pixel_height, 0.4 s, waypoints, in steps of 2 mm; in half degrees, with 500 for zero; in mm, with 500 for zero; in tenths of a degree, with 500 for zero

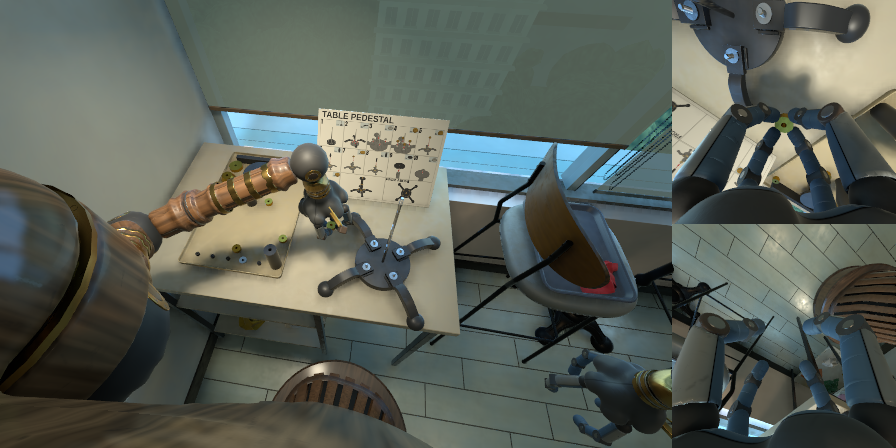R 557 768 31, 0 100 0, -95 0 31, 80, tips 0 -50 179, 50 0 179, 0 50 179, -50 0 179. L -16 719 470, 15 99 9, -27 13 -96, 24, tips 0 22 179, 22 0 179, 0 -21 178, -21 0 179. Base. Camera 1701, 0 84 55, 100 0 0

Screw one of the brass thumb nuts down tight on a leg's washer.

R578394467500500500499t500500500i500500500m500500500r500500500 L356252499500508499486t500492497i488501494m501511494r512499494 B500500500
